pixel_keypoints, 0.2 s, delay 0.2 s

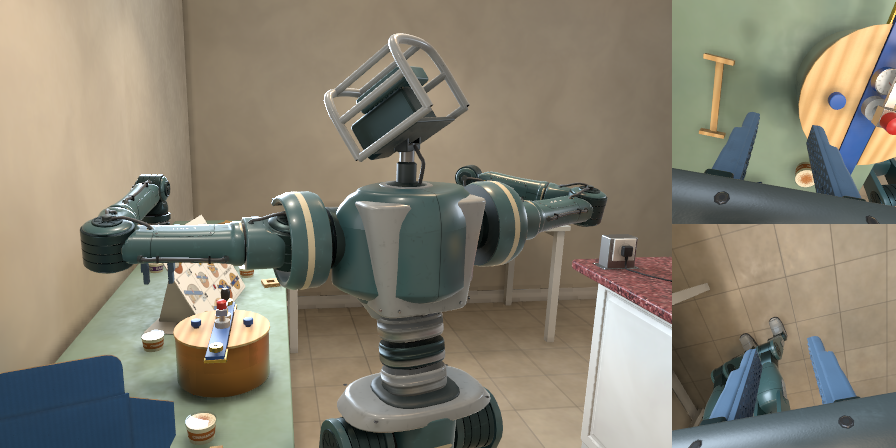R 358 76 1521, -1 98 21, 99 -1 10, 43. L -408 125 1257, 0 98 21, 99 -2 10, 44. Base. Camera 654, 1 -98 -22

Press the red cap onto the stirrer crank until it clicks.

R629476500 L319504500336578500308580500
